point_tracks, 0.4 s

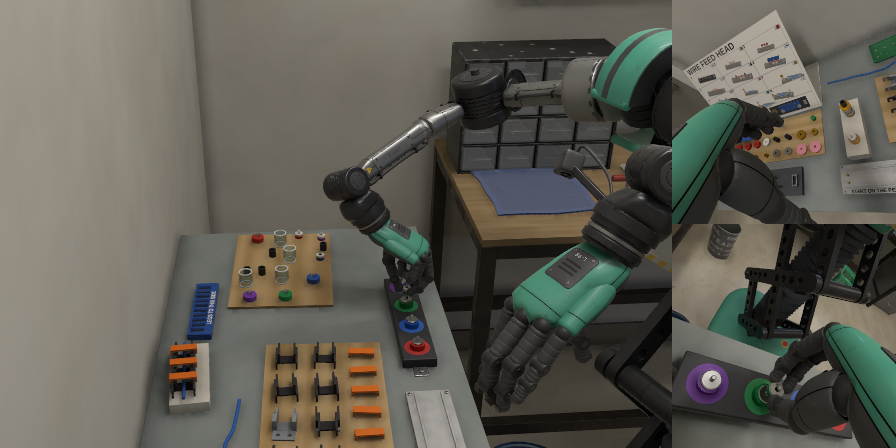R 122 107 1442, 0 87 49, 98 9 -16, 8, tips 14 35 124, 24 59 125, 6 56 124, -10 42 58, -22 41 53. L 197 142 815, 0 88 47, 90 -21 39, 96, tips 15 12 123, 21 -106 124, 4 -106 125, -13 -107 122, -28 -104 102. Base. Camera 827, 0 -89 -47
0: (408.1, 224.3, 1.384)
1: (397.5, 283.8, 1.445)
2: (413.4, 285.4, 1.440)
3: (0.014, 0.035, 0.124)
4: (0.024, 0.059, 0.125)
5: (0.006, 0.056, 0.124)
6: (-0.010, 0.042, 0.058)
7: (-0.022, 0.041, 0.053)
10: (549.5, 262.0, 0.759)
11: (581.5, 351.4, 0.837)
12: (486.5, 384.2, 0.792)
13: (0.015, 0.012, 0.123)
14: (0.021, -0.106, 0.124)
15: (0.004, -0.106, 0.125)
16: (-0.013, -0.107, 0.122)
17: (-0.028, -0.104, 0.102)
base: (0.000, 0.000, 0.000)

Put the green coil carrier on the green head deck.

0: (407.5, 229.3, 1.384)
1: (399.1, 287.5, 1.448)
2: (410.6, 288.7, 1.444)
3: (0.015, 0.041, 0.122)
4: (0.023, 0.056, 0.124)
5: (0.006, 0.055, 0.124)
6: (-0.011, 0.043, 0.057)
7: (-0.022, 0.042, 0.052)
10: (549.5, 262.3, 0.759)
11: (581.4, 351.6, 0.837)
12: (486.4, 384.5, 0.792)
